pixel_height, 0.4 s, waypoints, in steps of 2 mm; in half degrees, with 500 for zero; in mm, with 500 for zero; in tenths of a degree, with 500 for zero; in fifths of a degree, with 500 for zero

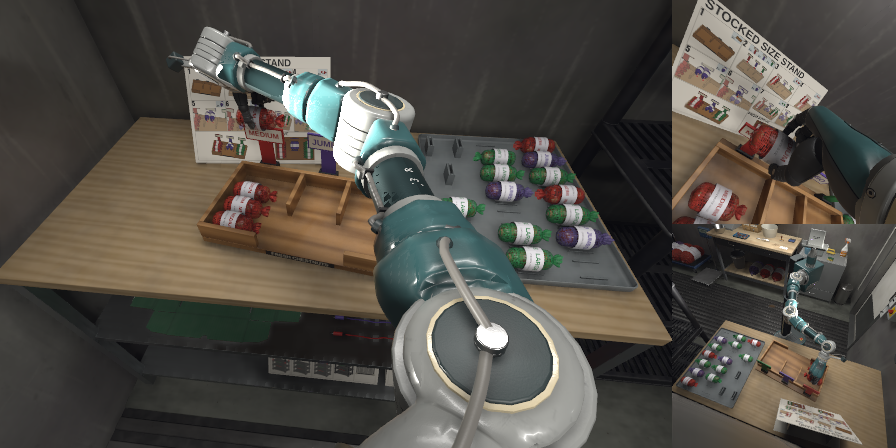R -188 415 719, 4 99 12, 22 -13 97, 32, tips 15 14 124, 15 79 126, 6 45 63, -10 42 56, -22 42 51. Base. Head -55 48. Camera 1473, 0 75 67, 100 0 0

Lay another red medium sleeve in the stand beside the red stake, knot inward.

R256113529500500500485t501518497i502482497m500500500r500500500l500500500 B512528500 E500500
